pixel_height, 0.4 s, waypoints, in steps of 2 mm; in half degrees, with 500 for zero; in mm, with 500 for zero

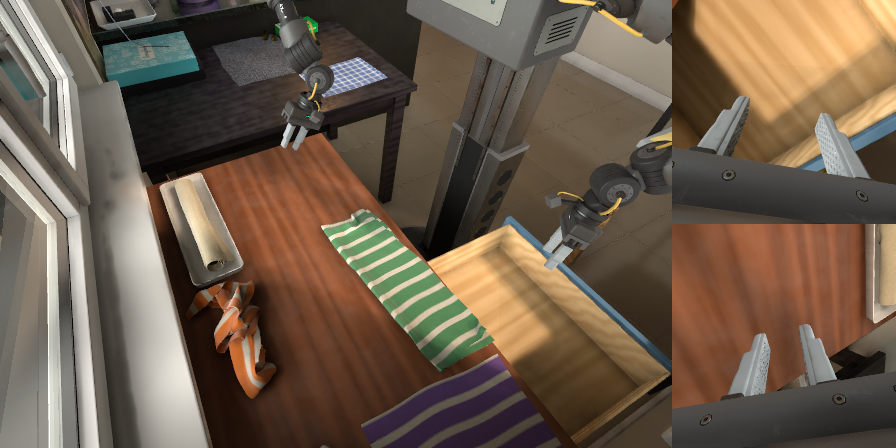R -144 695 916, -46 85 -27, -75 -53 -40, 30. L 507 736 529, -30 94 -18, 40 29 87, 66. Camera 1606, -1 76 65, 100 1 0

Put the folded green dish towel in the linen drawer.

R289143455 L500254437511468500506
